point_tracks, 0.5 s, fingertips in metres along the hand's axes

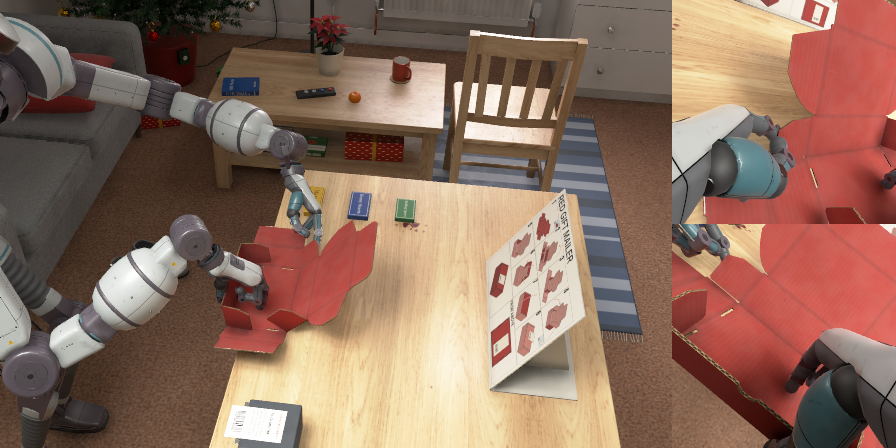R -230 191 1884, -11 76 64, 99 6 10, 39, tips 22 20 153, 21 104 154, 8 54 91. L -126 35 2052, -46 87 -17, -88 -48 -5, 0, tips 44 -95 117, 40 -136 150, 7 -50 80. Base. Camera 2161, 2 -76 -64
0: (241.8, 265.9, 1.807)
1: (228.1, 301.3, 1.881)
2: (252.4, 302.4, 1.887)
3 thumb: (0.022, 0.020, 0.153)
4 index: (0.021, 0.104, 0.154)
5 middle: (0.008, 0.054, 0.091)
10: (308.7, 196.8, 2.072)
11: (284.1, 234.3, 2.051)
12: (290.8, 237.9, 2.052)
13 thumb: (0.044, -0.095, 0.117)
14 index: (0.040, -0.136, 0.150)
15 middle: (0.007, -0.050, 0.080)
base: (0.000, 0.000, 0.000)

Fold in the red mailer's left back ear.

0: (243.4, 270.0, 1.817)
1: (227.5, 304.7, 1.888)
2: (251.1, 306.6, 1.896)
4 index: (0.021, 0.102, 0.155)
5 middle: (0.008, 0.055, 0.091)
10: (283.5, 195.3, 2.038)
11: (259.6, 234.5, 2.022)
12: (266.6, 237.9, 2.022)
13 thumb: (0.045, -0.096, 0.117)
14 index: (0.039, -0.136, 0.150)
